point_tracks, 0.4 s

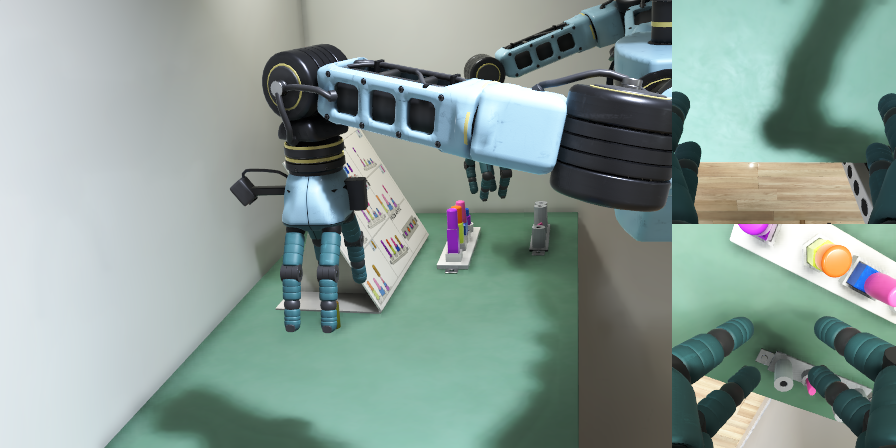R 291 -67 1704, 8 95 29, -20 -27 94, 36, tips 19 -26 131, 19 27 131, -19 24 131, -19 -24 131. L -9 72 926, 8 95 29, 25 -30 92, 112, tips 19 66 131, 19 -66 131, -19 -66 131, -19 66 131. Base. Camera 582, -8 -95 -29
0: (485.1, 126.1, 1.669)
1: (492.5, 191.3, 1.678)
2: (481.8, 184.4, 1.731)
3: (0.019, -0.026, 0.131)
4: (0.019, 0.027, 0.131)
5: (-0.019, 0.024, 0.131)
6: (-0.019, -0.024, 0.131)
10: (316.3, 181.0, 0.892)
11: (342.3, 270.6, 0.987)
12: (309.2, 317.7, 0.865)
13: (0.019, 0.066, 0.131)
14: (0.019, -0.066, 0.131)
15: (-0.019, -0.066, 0.131)
16: (-0.019, 0.066, 0.131)
base: (0.000, 0.000, 0.000)

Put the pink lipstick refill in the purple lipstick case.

0: (525.8, 134.5, 1.737)
1: (540.6, 194.9, 1.756)
2: (513.8, 192.6, 1.788)
3: (0.018, -0.027, 0.131)
4: (0.019, 0.026, 0.131)
5: (-0.019, 0.026, 0.131)
6: (-0.019, -0.026, 0.131)
10: (315.9, 181.2, 0.892)
11: (341.9, 270.7, 0.987)
12: (308.7, 317.9, 0.866)
